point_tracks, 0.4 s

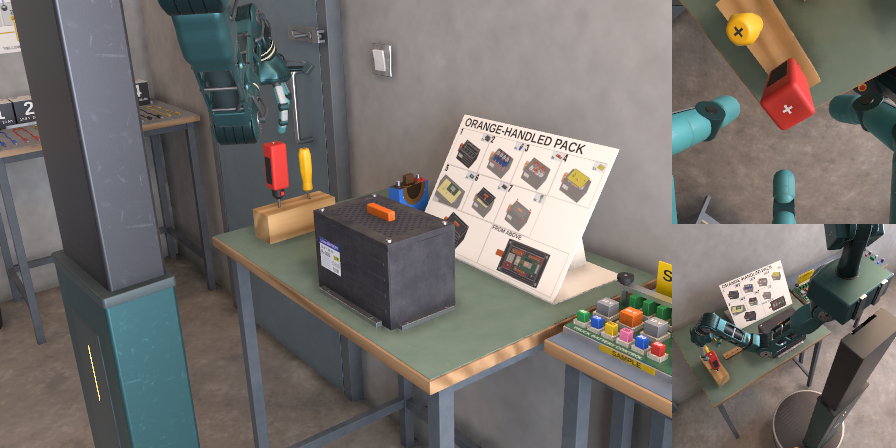R -146 -231 1660, 4 93 36, -49 34 -80, 74, tips 0 -45 152, 39 23 152, -39 23 152. Base. Camera 630, -7 -93 -35
0: (267.0, 68.8, 1.616)
1: (282.3, 117.3, 1.698)
2: (259.2, 126.6, 1.623)
3: (0.000, -0.045, 0.152)
4: (0.039, 0.023, 0.152)
5: (-0.039, 0.023, 0.152)
base: (0.000, 0.000, 0.000)

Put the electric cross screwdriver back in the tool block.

done
